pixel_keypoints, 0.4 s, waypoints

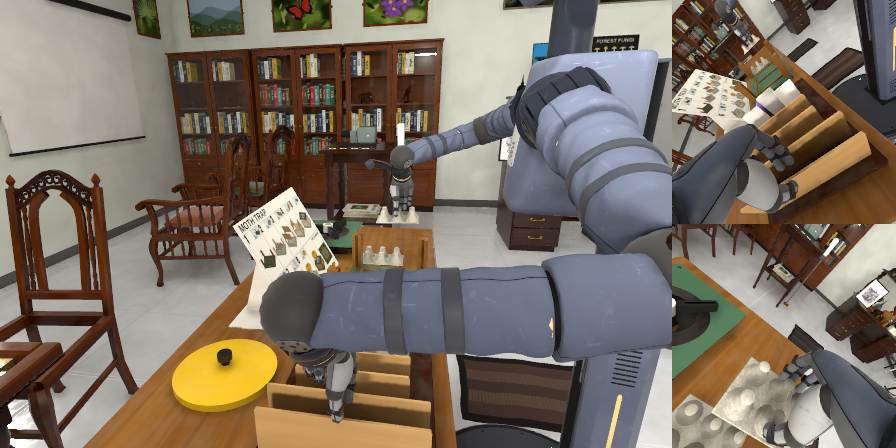R 210 -50 1362, 2 95 30, 18 -30 94, 60, tips 15 8 124, 21 80 125, 4 85 125, -12 77 122, -28 90 109. L 5 236 521, 2 95 30, -19 30 -94, 19, tips 15 -30 124, 24 -64 126, 6 -64 125, -10 -40 66, -21 -39 60. Base. Camera 501, -2 -95 -30

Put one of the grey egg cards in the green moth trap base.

R553421392552483398553475392t500512499i500494499m501494499r500500500l500500500 L501645500500782496505747504t500501500i500501500m500500500r500500499l500500500 B500500500
